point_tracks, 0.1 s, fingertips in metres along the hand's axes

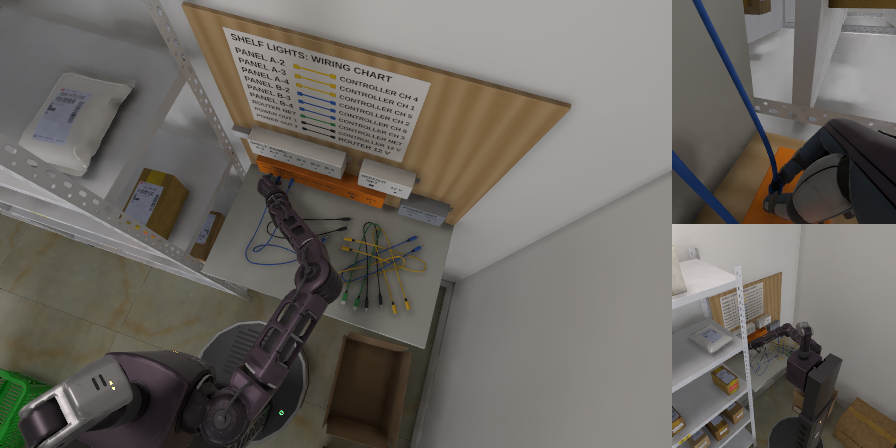R -190 -134 1134, 28 -48 83, -93 -35 11, 1, tips 12 30 105, 13 48 107, 6 38 53, -9 36 47, -18 35 43. Base. Camera 1977, 1 -33 -94
0: (258.2, 197.0, 1.035)
1: (278.5, 182.4, 1.133)
2: (272.5, 180.2, 1.135)
3 thumb: (0.012, 0.030, 0.105)
4 index: (0.013, 0.048, 0.107)
5 middle: (0.006, 0.038, 0.053)
6 ring: (-0.009, 0.036, 0.047)
7 little: (-0.018, 0.035, 0.043)
base: (0.000, 0.000, 0.000)

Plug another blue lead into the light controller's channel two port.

0: (258.7, 196.6, 1.035)
1: (278.8, 181.9, 1.134)
2: (273.1, 179.8, 1.136)
3 thumb: (0.014, 0.049, 0.098)
4 index: (0.016, 0.031, 0.100)
6 ring: (-0.009, 0.037, 0.047)
